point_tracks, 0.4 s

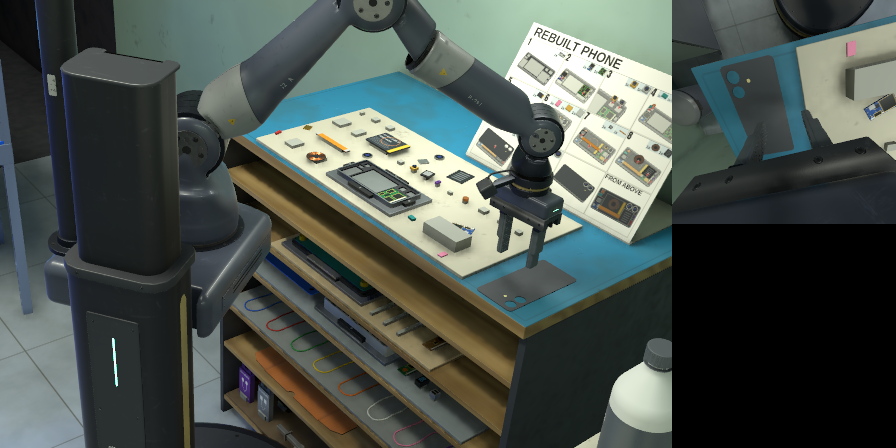R 303 47 1598, -5 86 50, -67 -41 62, 51. Base. Camera 879, 6 -86 -51
0: (527.7, 187.9, 1.537)
1: (533.5, 260.4, 1.575)
2: (500.1, 242.4, 1.620)
base: (0.000, 0.000, 0.000)

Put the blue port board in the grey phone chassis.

0: (495.9, 155.3, 1.590)
1: (504.2, 224.7, 1.633)
2: (468.2, 210.7, 1.669)
